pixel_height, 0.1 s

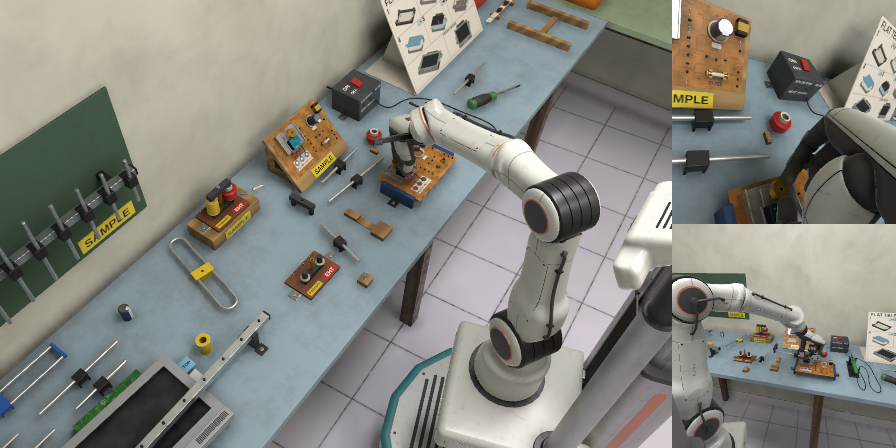R 170 1198 1169, -1 100 -1, -15 1 99, 3, tips 18 49 154, 26 83 156, 9 64 89, -14 60 79, -31 59 73. Base. Camera 1257, 0 78 63, 100 -1 0

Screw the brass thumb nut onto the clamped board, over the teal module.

R397164058500510498497t513526485i505476485m500500500r500501500l501500501 B500500500
